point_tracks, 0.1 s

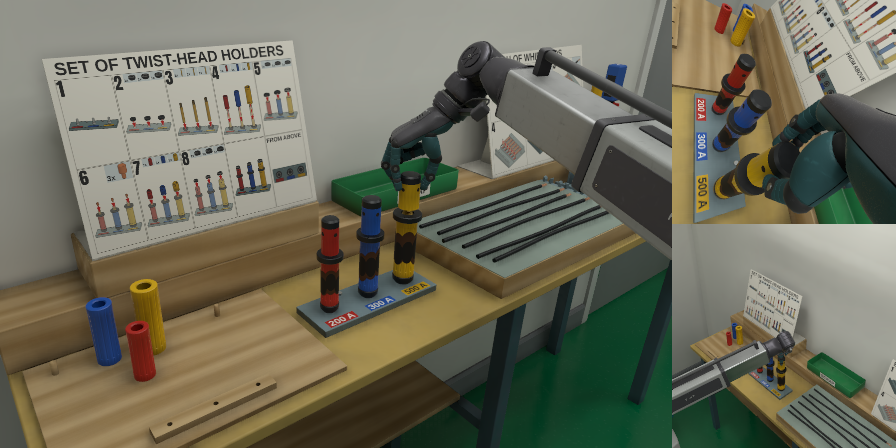R 132 -75 991, -1 90 43, -100 -3 5, 30, tips 15 23 122, 24 67 123, 6 69 123, -8 28 65, -17 31 57. Base. Camera 572, 1 -90 -43
0: (413.0, 115.6, 0.940)
1: (422.3, 181.9, 0.990)
2: (394.4, 181.0, 0.992)
3: (0.015, 0.023, 0.122)
4: (0.024, 0.067, 0.123)
5: (0.006, 0.069, 0.123)
6: (-0.008, 0.028, 0.065)
7: (-0.017, 0.031, 0.057)
base: (0.000, 0.000, 0.000)

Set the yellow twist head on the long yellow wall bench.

0: (412.6, 114.3, 0.939)
1: (417.8, 180.5, 0.990)
2: (398.3, 180.0, 0.992)
3: (0.016, 0.037, 0.118)
4: (0.023, 0.060, 0.122)
5: (0.006, 0.062, 0.121)
6: (-0.008, 0.029, 0.063)
